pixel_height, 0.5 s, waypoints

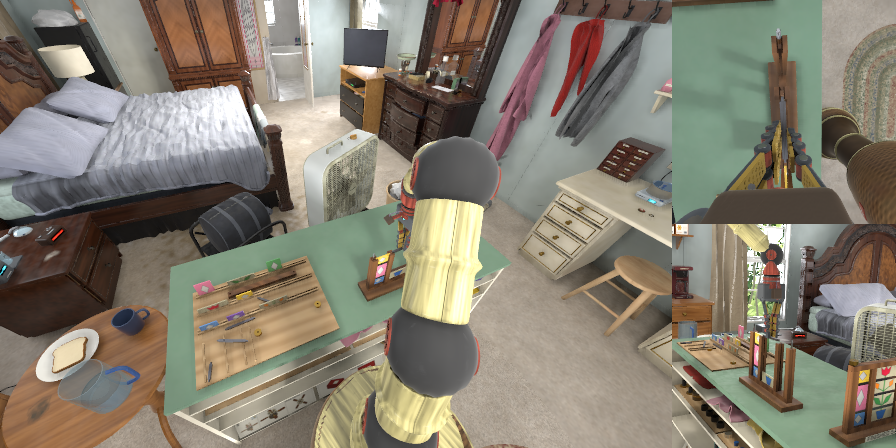R 256 715 637, 7 100 3, 40 0 -92, 8. Base. Camera 950, 0 69 72, 100 0 0

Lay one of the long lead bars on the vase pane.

R400255165497500508492 B500500500
